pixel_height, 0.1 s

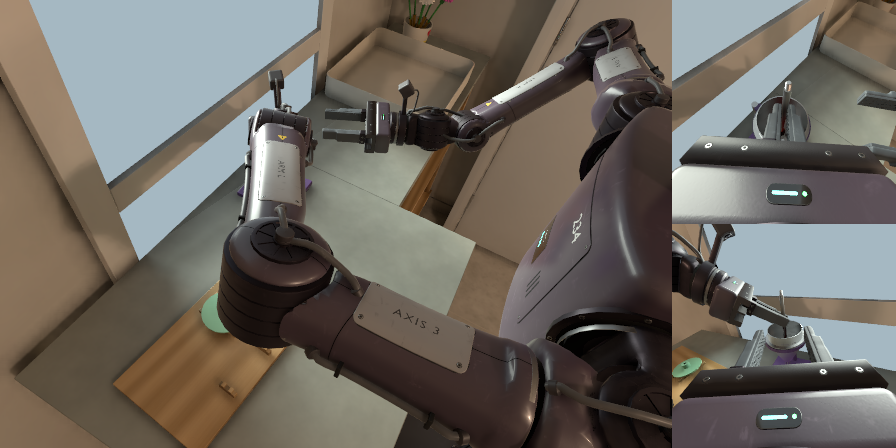R 51 539 704, -99 9 7, 7 0 100, 54. L -51 561 706, -8 58 81, 99 0 10, 7. Base. Camera 757, 9 77 63, 99 -12 0

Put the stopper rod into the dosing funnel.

R329123217500500500500 L278127194500500500493 B500500500
